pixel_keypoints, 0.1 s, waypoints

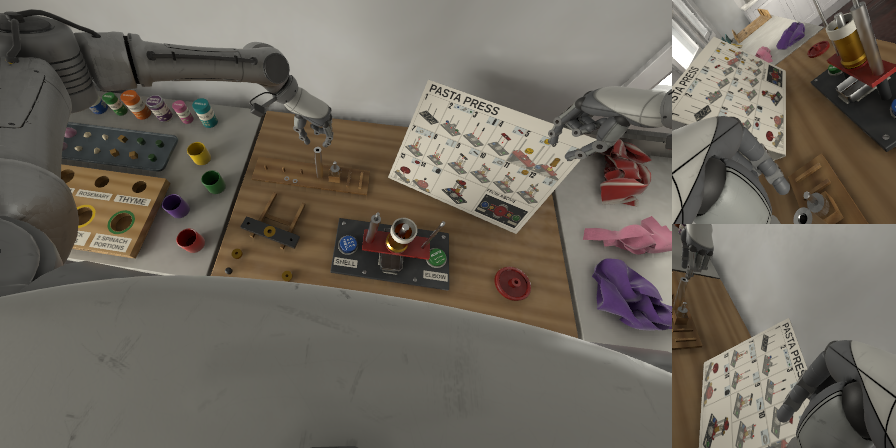R 435 -149 533, 0 40 92, -45 -82 35, 14, tips 15 30 134, 17 72 136, 7 47 80, -11 44 72. L -54 -224 761, 0 41 91, -99 -14 6, 20, tips 14 -26 134, 17 -76 135, 7 -47 80, -11 -43 71. Base. Head 9 66. Camera 1582, 0 -41 -91

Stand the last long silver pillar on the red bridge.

R784305500733394498718372502t500500500i500500500m500500500r500500500 L476325504471376504489378503t500500499i500501500m499500500r500500500 B500500500
